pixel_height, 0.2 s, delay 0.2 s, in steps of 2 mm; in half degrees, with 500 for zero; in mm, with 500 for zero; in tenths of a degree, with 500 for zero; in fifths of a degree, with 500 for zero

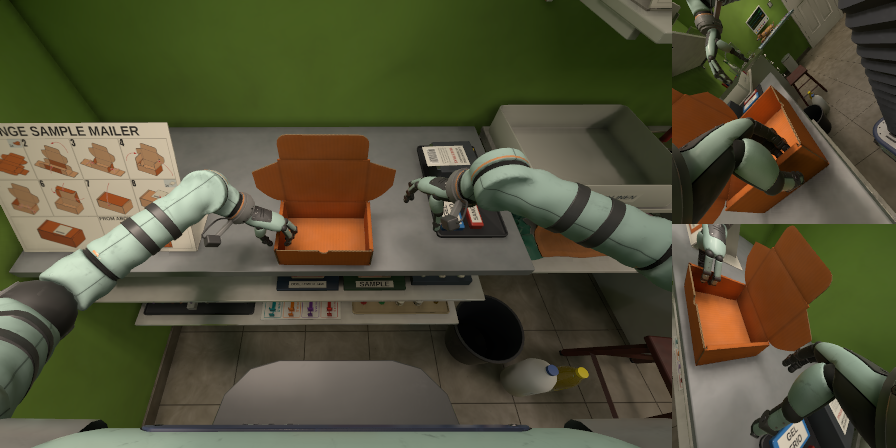R 177 494 374, 0 100 0, -51 0 86, 76, tips 12 -5 105, 17 84 105, 3 84 106. L -133 588 360, 4 100 0, -99 4 -10, 26, tips 13 -20 104, 18 -58 105, 3 -60 105. Base. Head 0 54. Camera 1526, 0 82 57, 100 0 0

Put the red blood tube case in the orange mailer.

R420211516500500500499t500500500i500499500m500501500 L263225501493482485496t500498500i500502500m501504500 B500500500
